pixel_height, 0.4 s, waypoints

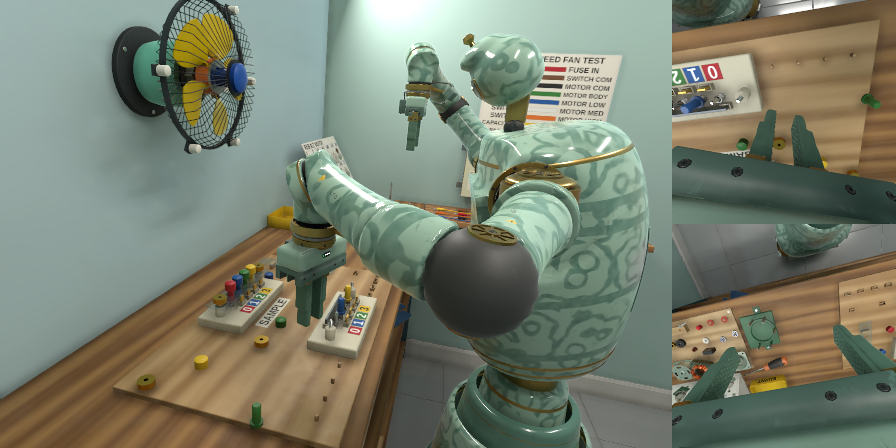R 213 104 1106, 0 100 0, -26 0 -96, 110. L -21 322 560, -1 100 1, -59 0 -81, 20. Base. Camera 426, 2 30 96, 100 -6 0

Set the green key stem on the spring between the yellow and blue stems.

R412143322500500500500 L266362090499541500500 B500500500
